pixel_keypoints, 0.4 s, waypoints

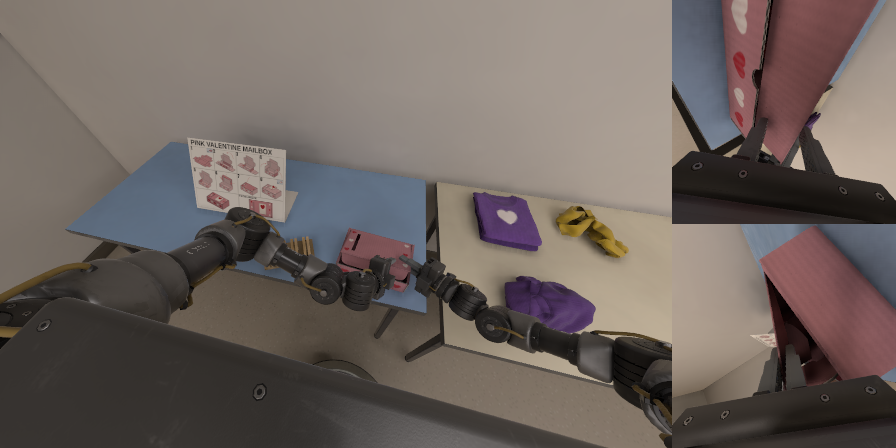R 220 120 742, -66 -44 60, -9 85 52, 7. L 172 142 721, 56 -10 82, 16 -96 -22, 45. Base. Camera 774, 0 -61 -79

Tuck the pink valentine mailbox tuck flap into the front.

R599587500565551503564558496 L534581499553547494547583502 B500500500
